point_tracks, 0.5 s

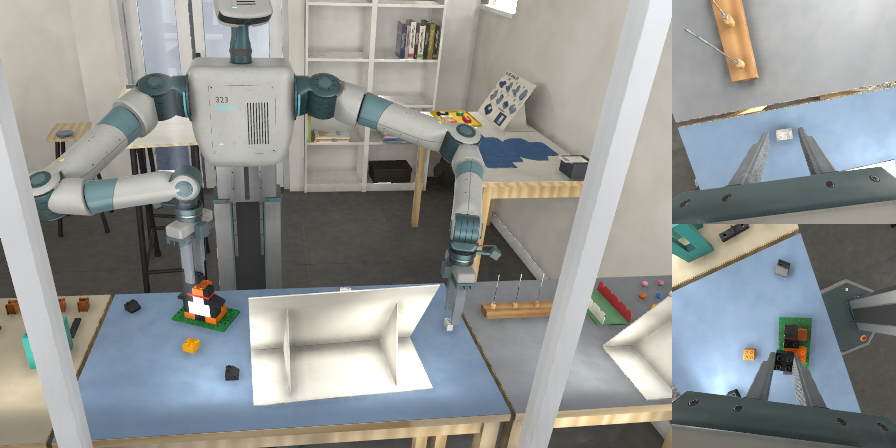R -367 132 1440, -3 89 45, 41 -40 82, 31. L 317 243 1505, -4 89 45, 7 45 -89, 52. Base. Camera 934, 3 -89 -45
0: (190.1, 233.0, 1.386)
1: (187.9, 278.4, 1.420)
2: (200.0, 269.2, 1.461)
10: (457.4, 275.0, 1.451)
11: (455.0, 320.5, 1.473)
12: (448.1, 304.7, 1.537)
base: (0.000, 0.000, 0.000)

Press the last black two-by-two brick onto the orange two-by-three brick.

0: (195.5, 235.2, 1.402)
1: (197.5, 277.3, 1.448)
2: (201.4, 273.5, 1.465)
10: (457.3, 274.8, 1.451)
11: (454.8, 320.4, 1.473)
12: (448.0, 304.6, 1.537)
